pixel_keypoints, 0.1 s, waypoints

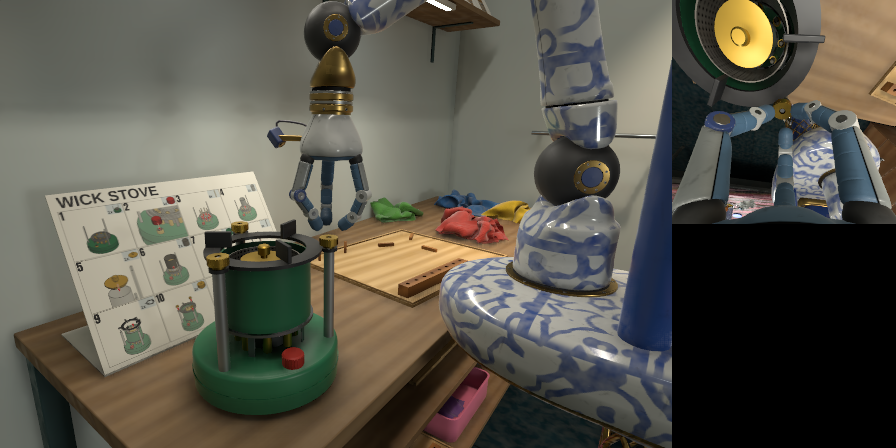R -9 -6 604, -2 97 24, 82 -13 56, 25, tips 0 -21 145, 19 7 145, -17 12 145. Base. Camera 394, 1 -97 -25

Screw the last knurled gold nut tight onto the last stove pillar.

R510329538488455523527449548t500485501i513510501m486506501 B500500500
